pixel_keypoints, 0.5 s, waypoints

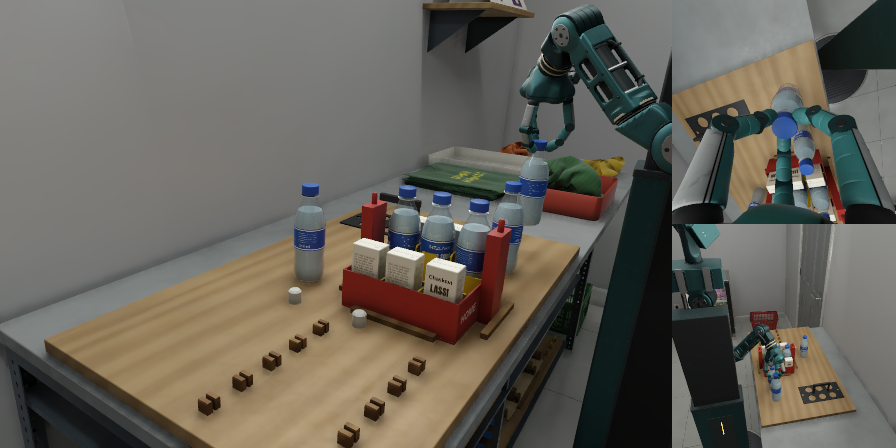R 414 -164 1060, 4 88 47, 11 47 -88, 22, tips 0 -18 152, 17 10 152, -17 10 152. Base. Camera 434, 3 -95 -32

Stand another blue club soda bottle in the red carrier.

R667247440651339440663347446t500531480i463479470m537478469 B500500500
